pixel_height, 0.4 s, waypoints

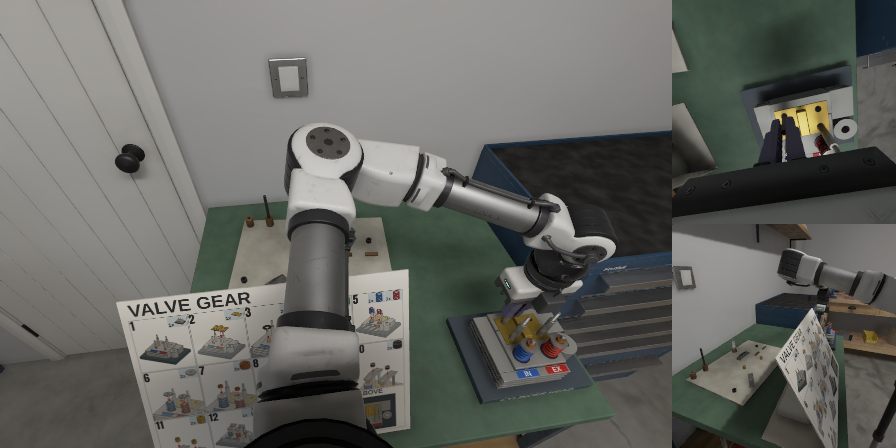R 331 539 318, -1 100 7, 99 0 14, 7. Base. Camera 658, 0 70 71, 100 0 0

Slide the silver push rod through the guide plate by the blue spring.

R511310117500500500509 B500500500
